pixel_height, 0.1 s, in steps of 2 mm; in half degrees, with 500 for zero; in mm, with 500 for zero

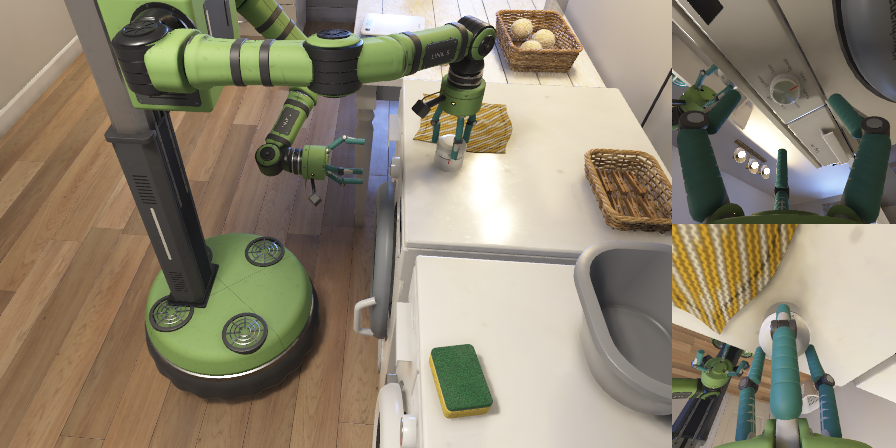R 246 623 847, 1 100 0, 85 -1 -52, 61. L 68 750 930, 100 0 -8, 1 99 11, 102. Camera 1528, 0 72 70, 100 0 0

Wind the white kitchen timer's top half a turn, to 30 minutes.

R450150444500554502484 L364165389500500500501
